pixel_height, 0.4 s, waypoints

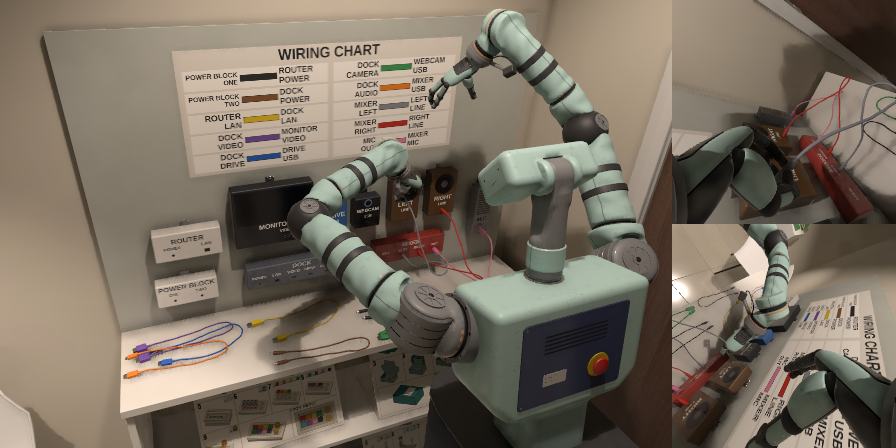R 292 316 1215, 12 85 52, -98 19 -7, 81, tips 13 -10 103, 18 89 104, 3 90 105. L 189 588 1203, -19 92 35, -89 -1 -45, 0, tips 15 -31 89, 16 -46 91, 5 -38 53. Base. Camera 921, 0 48 88, 100 -1 0

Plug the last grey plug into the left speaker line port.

R453099606t500500500i500500500 L415212282488513494500t503484491i503516488m500500500 B500500500
